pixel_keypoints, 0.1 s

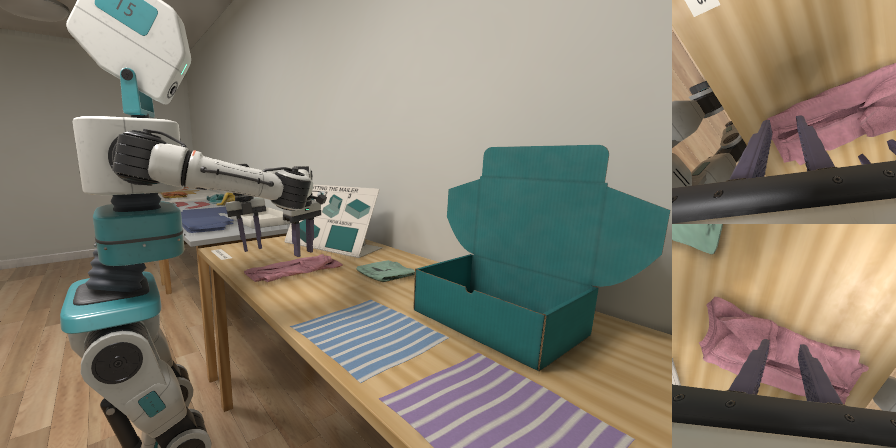R -112 92 1178, 0 95 30, -71 21 -67, 44. L -294 80 1207, 13 98 16, 93 -17 31, 38. Base. Camera 405, 0 -98 -20

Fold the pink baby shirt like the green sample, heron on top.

R466488500 L415481506429529506412534507 B487500499
